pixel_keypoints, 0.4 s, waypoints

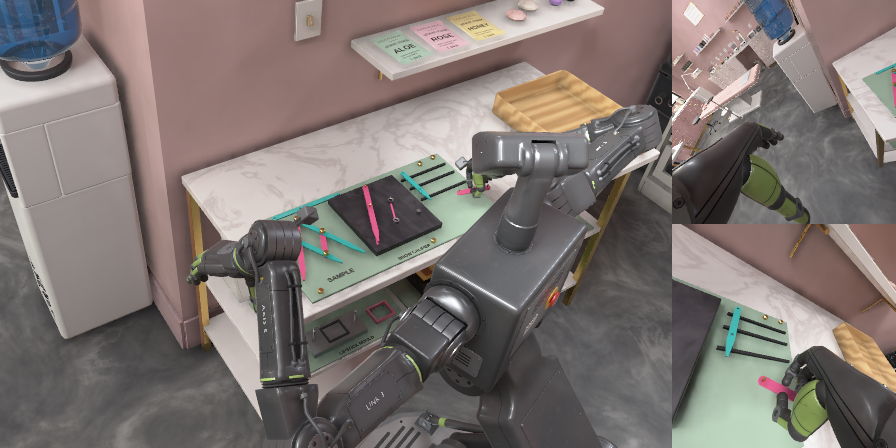R 363 -87 1910, -8 72 69, -12 -70 71, 3, tips 18 33 107, 19 58 108, 7 44 64, -10 41 58, -22 41 52. L -175 111 1218, -7 72 69, 78 47 -41, 96, tips 15 12 123, 21 -106 124, 4 -106 125, -13 -107 122, -28 -104 102. Base. Camera 1289, 7 -72 -69

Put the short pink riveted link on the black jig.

R621401490614456492611451488t500503498i500496499m500500500r500500500l500500500 L395522500422622500373570500 B500500500
